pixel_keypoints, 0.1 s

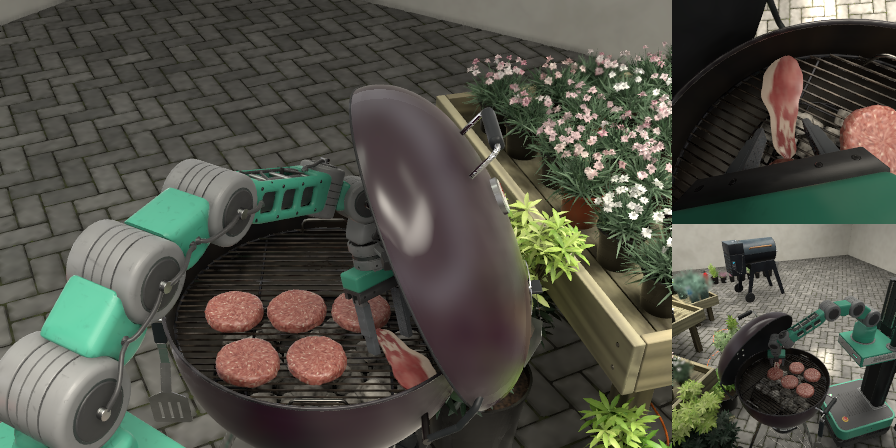R 94 200 1504, 22 92 31, -79 36 -50, 63. Camera 1813, -1 -82 -57

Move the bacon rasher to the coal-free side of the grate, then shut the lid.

R538577500561662494543676507
